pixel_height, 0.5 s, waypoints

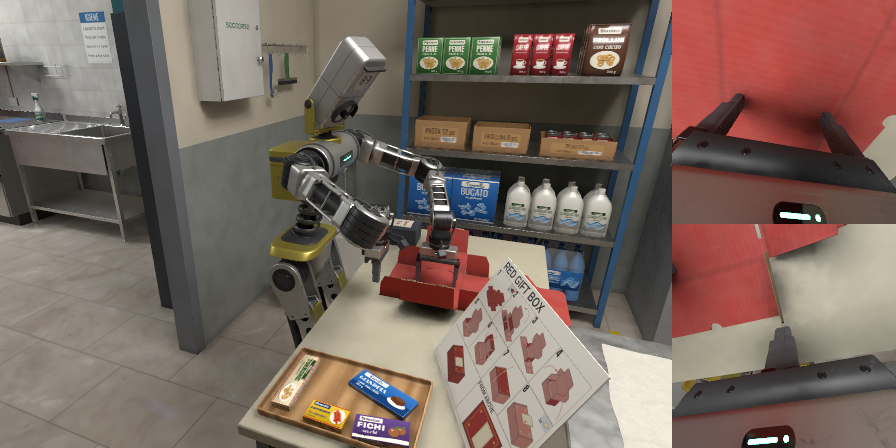R 123 640 1177, 0 100 0, -35 0 -94, 0. L 326 685 1245, 0 100 0, -93 0 36, 105. Base. Camera 700, 0 36 93, 100 0 0

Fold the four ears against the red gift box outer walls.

R381278060500500500500 L435282004 B500500500
